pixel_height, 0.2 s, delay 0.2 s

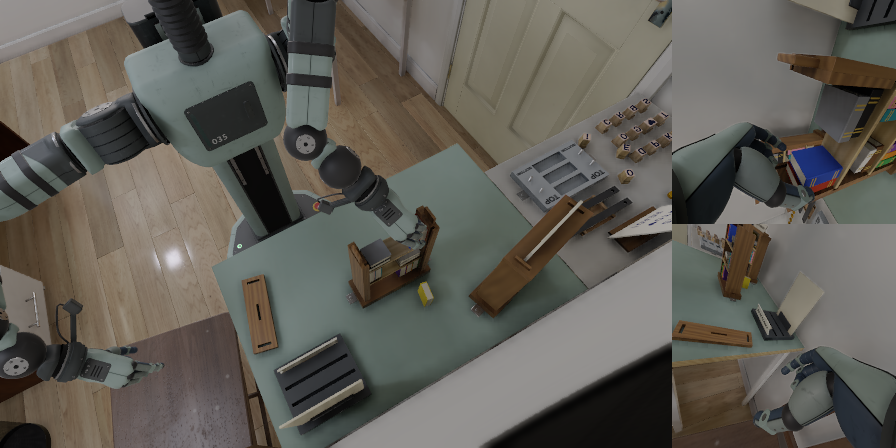R -443 750 107, 14 95 27, 90 0 -44, 38, tips 13 5 105, 13 74 105, 5 37 62, -8 34 56. L 84 660 322, 48 83 27, -49 0 87, 37, tips 12 -5 105, 12 -73 105, 5 -36 62, -8 -34 55. Base. Camera 891, -8 89 46, 100 9 0

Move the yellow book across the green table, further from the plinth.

R145358141t500500500i500500500m500500500r500500500 L428236271482459514501t500501500i500500500m500500500r500500500 B500500500
